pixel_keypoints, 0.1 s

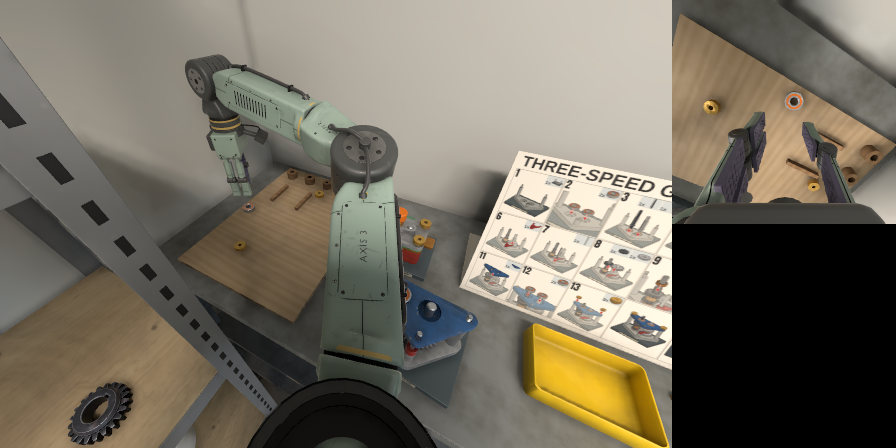R -241 -107 653, 0 73 69, -4 -69 73, 45. Base. Head 3 44. Camera 492, 0 -72 -69

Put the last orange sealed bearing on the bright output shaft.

R395388558404459555410438550 B500500500
